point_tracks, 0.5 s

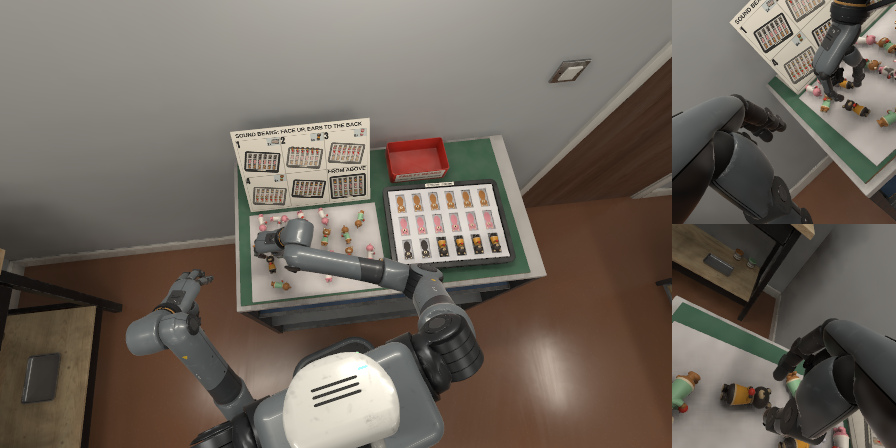R -204 96 1176, 0 36 93, -99 -14 5, 16, tips 17 24 124, 26 69 125, 6 44 75, -13 40 67. L -353 199 978, 1 35 93, -6 93 -35, 96, tips 17 13 122, 29 -106 123, 6 -107 125, -18 -107 121. Base. Camera 2093, -1 -36 -93
0: (263.5, 241.6, 1.064)
1: (275.9, 254.2, 1.175)
2: (264.6, 252.5, 1.177)
3: (0.017, 0.024, 0.124)
4: (0.026, 0.069, 0.125)
5: (0.006, 0.044, 0.075)
6: (-0.013, 0.040, 0.067)
10: (182.3, 290.3, 0.866)
11: (196.2, 321.5, 0.958)
12: (204.6, 277.0, 0.999)
13: (0.017, 0.013, 0.122)
14: (0.029, -0.106, 0.123)
15: (0.006, -0.107, 0.125)
16: (-0.018, -0.107, 0.121)
base: (0.000, 0.000, 0.000)

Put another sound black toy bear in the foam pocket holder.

0: (261.6, 249.9, 1.073)
1: (274.2, 261.0, 1.185)
2: (262.9, 260.5, 1.186)
4: (0.025, 0.070, 0.125)
10: (182.2, 290.4, 0.866)
11: (196.2, 321.6, 0.957)
12: (204.5, 277.1, 0.998)
